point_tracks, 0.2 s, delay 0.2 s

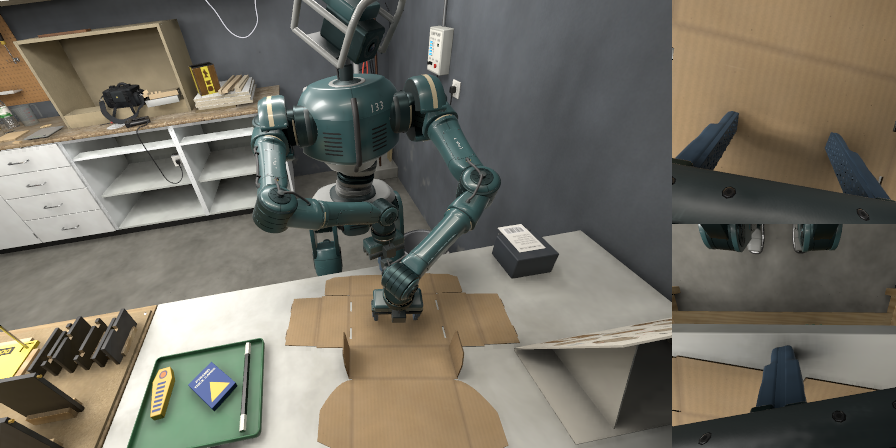R 147 134 952, 9 80 60, 92 -29 24, 0. L 155 239 806, 11 58 81, 99 -5 -10, 90. Base. Camera 711, -10 -79 -61
0: (382.5, 236.5, 0.880)
1: (379.7, 267.5, 0.949)
2: (385.5, 265.4, 0.954)
10: (396.8, 296.7, 0.709)
11: (415.8, 314.0, 0.801)
12: (373.3, 314.7, 0.812)
base: (0.000, 0.000, 0.000)

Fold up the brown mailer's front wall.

0: (382.5, 240.8, 0.868)
1: (379.7, 271.9, 0.938)
2: (385.6, 269.7, 0.943)
10: (396.5, 299.7, 0.722)
11: (415.9, 315.5, 0.814)
12: (373.8, 316.4, 0.826)
